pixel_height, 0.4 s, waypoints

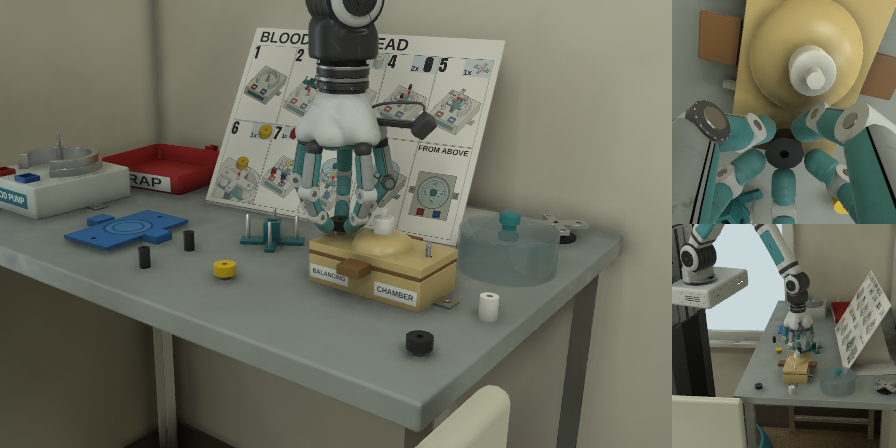R 10 264 859, 0 100 0, -98 0 -22, 30, tips 0 -23 146, 22 -8 146, 14 19 146, -14 18 146, -21 -7 146. Base. Camera 337, 1 30 95, 100 -2 0

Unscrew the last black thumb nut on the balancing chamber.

R340212078500527499504t500498501i502500501m501501501r499502500l497499500 B500500500
